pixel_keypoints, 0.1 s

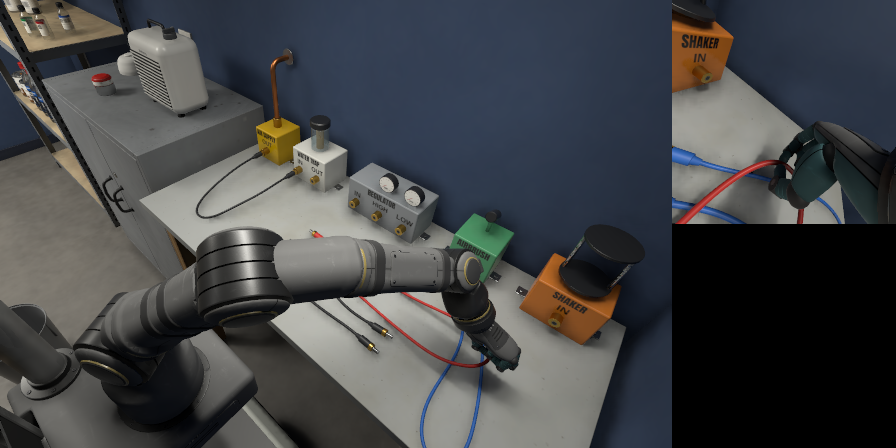R 269 237 615, 7 65 76, 71 50 -49, 0, tips 14 30 90, 16 45 92, 5 38 54. Base. Camera 651, 3 -72 -69

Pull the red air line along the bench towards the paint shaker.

R702692474669723480683739475t501505498i501496498m500500500 B500500500
